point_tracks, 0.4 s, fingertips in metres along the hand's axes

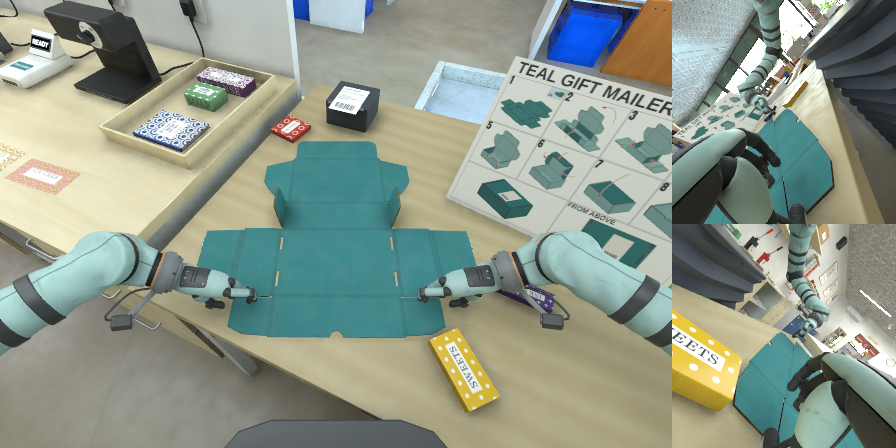R 176 140 550, -33 57 76, -95 -20 -26, 28, tips 13 11 91, 13 67 91, 5 37 62. L -172 141 549, 33 57 75, -94 20 26, 29, tips 13 -11 91, 13 -68 91, 5 -36 62. Base. Head 0 45. Camera 544, 0 -60 -80
0: (481.5, 271.9, 0.460)
1: (446.8, 304.4, 0.557)
2: (423.0, 300.9, 0.544)
3 thumb: (0.013, 0.011, 0.091)
4 index: (0.013, 0.067, 0.091)
5 middle: (0.005, 0.037, 0.062)
10: (190.8, 272.7, 0.458)
11: (225.2, 305.4, 0.555)
12: (249.2, 301.7, 0.542)
13 thumb: (0.013, -0.011, 0.091)
14 index: (0.013, -0.068, 0.091)
15 middle: (0.005, -0.036, 0.062)
base: (0.000, 0.000, 0.000)
head: (0.000, 0.780)

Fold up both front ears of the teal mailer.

0: (473.2, 277.7, 0.472)
1: (440.8, 308.5, 0.569)
2: (417.3, 305.1, 0.556)
3 thumb: (0.012, 0.011, 0.091)
10: (196.4, 277.4, 0.472)
11: (229.0, 308.6, 0.568)
12: (252.6, 305.0, 0.556)
13 thumb: (0.013, -0.010, 0.091)
